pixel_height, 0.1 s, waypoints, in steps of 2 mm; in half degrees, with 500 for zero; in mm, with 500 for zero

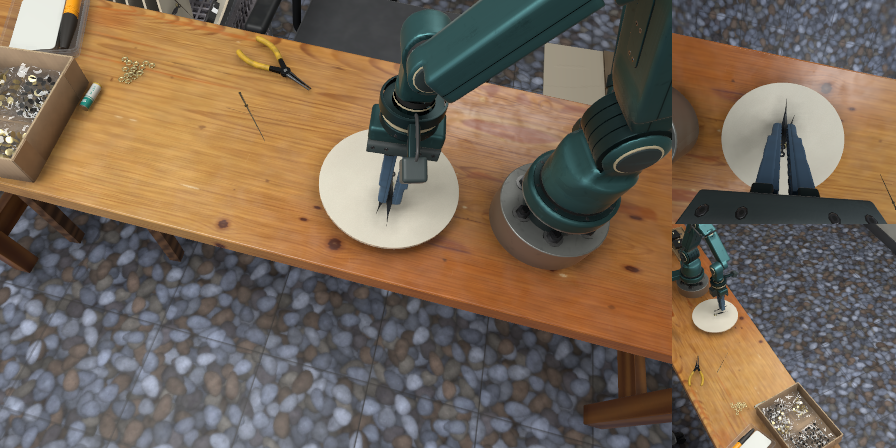R 92 520 313, 0 100 -7, -99 1 15, 7. Camera 1293, 3 89 46, 100 -4 0

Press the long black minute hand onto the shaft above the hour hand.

R397193386500468500498
